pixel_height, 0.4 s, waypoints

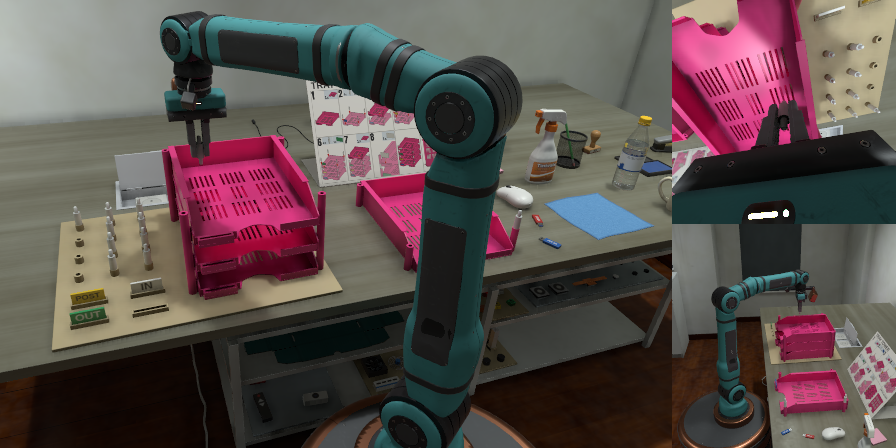R -260 470 1046, 0 100 0, -94 0 -33, 14. Camera 734, 2 52 85, 100 -4 0

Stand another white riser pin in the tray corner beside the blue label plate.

R283154264500500499486
